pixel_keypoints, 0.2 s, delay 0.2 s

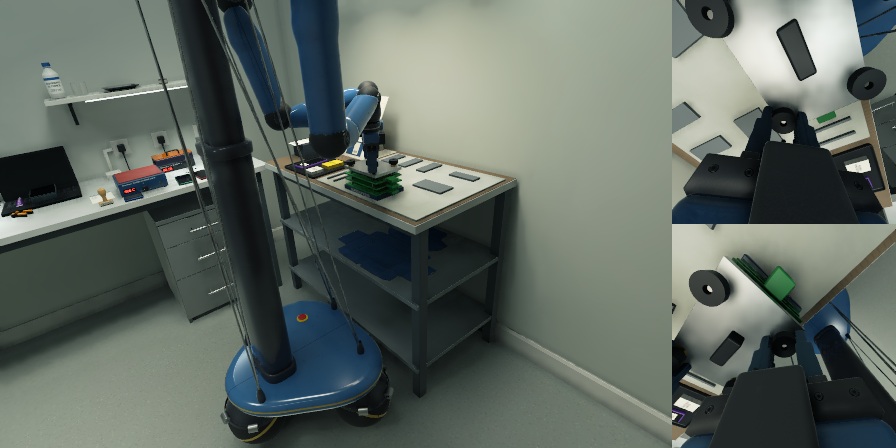R 123 -192 1262, 10 89 44, -2 45 -89, 31. L 133 -261 1400, 10 89 44, -99 6 11, 31. Base. Camera 1296, -10 -89 -44

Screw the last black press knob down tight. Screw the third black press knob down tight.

R533361500539412491531417510 L532347500530394508538396492 B500500500
